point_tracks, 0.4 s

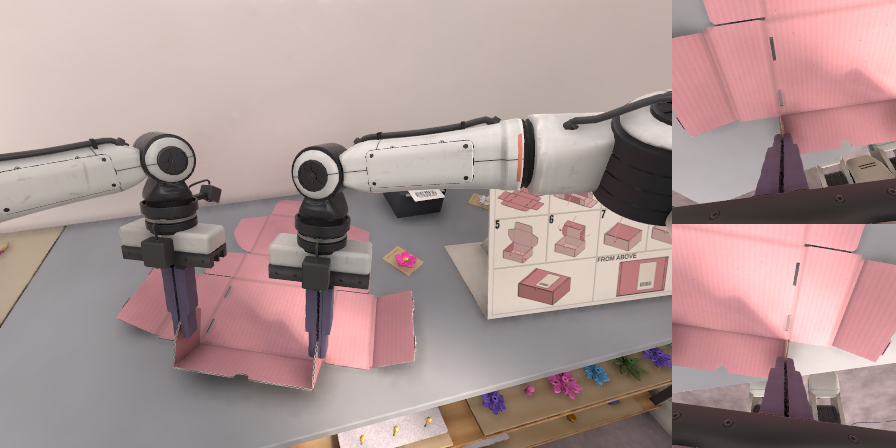R -26 179 455, -5 94 35, 99 9 -11, 2. L -233 159 480, -5 95 32, 99 9 -11, 2. Base. Camera 500, 0 -76 -65
0: (319.9, 273.1, 0.413)
1: (310.1, 343.9, 0.456)
2: (324.8, 345.9, 0.454)
10: (175.6, 254.9, 0.441)
11: (191.2, 326.5, 0.478)
12: (177.9, 324.7, 0.481)
base: (0.000, 0.000, 0.000)

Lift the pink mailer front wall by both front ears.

0: (326.3, 262.2, 0.470)
1: (314.1, 334.6, 0.490)
2: (328.4, 336.4, 0.488)
10: (197.2, 247.7, 0.495)
11: (202.9, 319.0, 0.512)
12: (189.9, 317.2, 0.514)
